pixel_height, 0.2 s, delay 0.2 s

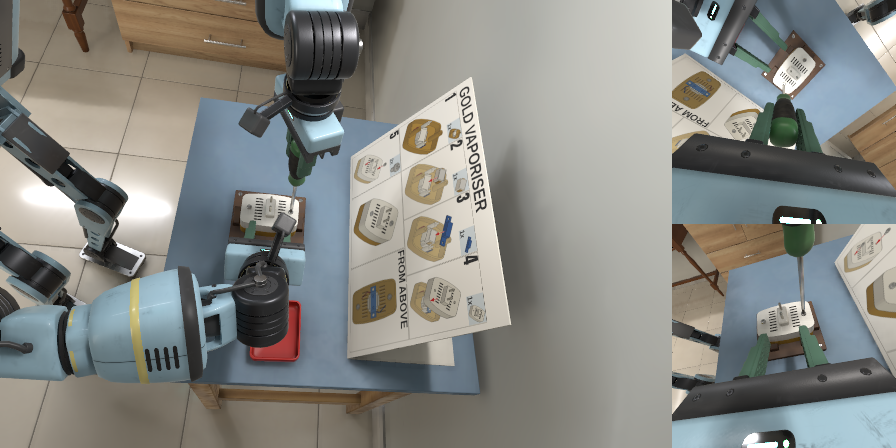R 8 665 335, 1 58 82, 100 0 -2, 42. L 43 540 395, 0 100 0, -44 0 90, 29. Camera 758, 16 87 47, 98 -18 0

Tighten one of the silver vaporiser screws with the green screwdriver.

R268230093 L298160211500605500472
